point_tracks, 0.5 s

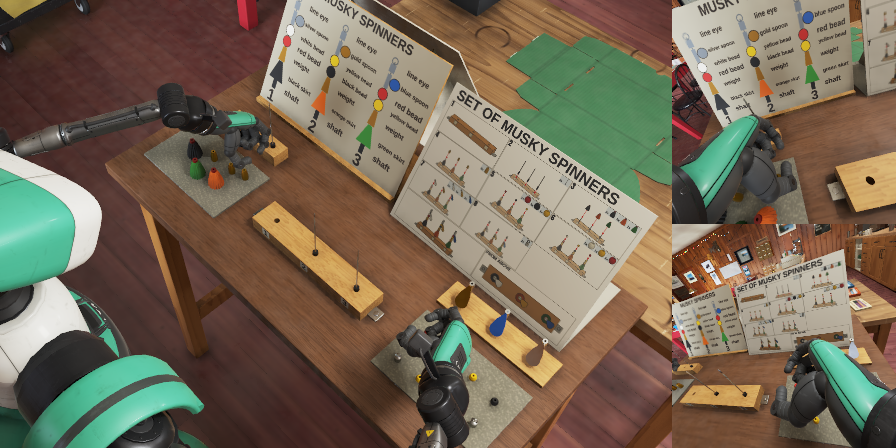R 128 157 1169, -47 -19 86, 81 -47 35, 11, tips 18 28 106, 18 65 107, 6 43 74, -10 40 66, -22 39 60. L -162 -129 1479, 28 74 61, -61 63 -49, 10, tips 17 -29 106, 18 -65 108, 7 -43 74, -10 -40 66, -22 -39 59. Base. Camera 1181, 1 -60 -80
0: (463.3, 346.9, 1.066)
1: (408.4, 326.8, 1.164)
2: (423.7, 316.8, 1.175)
3: (0.018, 0.028, 0.106)
4: (0.018, 0.065, 0.107)
5: (0.006, 0.043, 0.074)
6: (-0.010, 0.040, 0.066)
7: (-0.022, 0.039, 0.060)
10: (232.5, 108.5, 1.406)
11: (249.3, 163.1, 1.472)
12: (259.2, 154.3, 1.487)
13: (0.017, -0.029, 0.106)
14: (0.018, -0.065, 0.108)
15: (0.007, -0.043, 0.074)
16: (-0.010, -0.040, 0.066)
17: (-0.022, -0.039, 0.059)
base: (0.000, 0.000, 0.000)

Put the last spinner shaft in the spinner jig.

0: (463.3, 346.8, 1.066)
1: (408.5, 326.8, 1.164)
2: (423.6, 316.8, 1.175)
4: (0.018, 0.064, 0.108)
5: (0.006, 0.043, 0.075)
6: (-0.010, 0.040, 0.067)
7: (-0.021, 0.039, 0.060)
10: (237.8, 84.9, 1.467)
11: (254.6, 138.0, 1.533)
12: (263.6, 129.6, 1.548)
14: (0.017, -0.065, 0.107)
17: (-0.021, -0.039, 0.060)
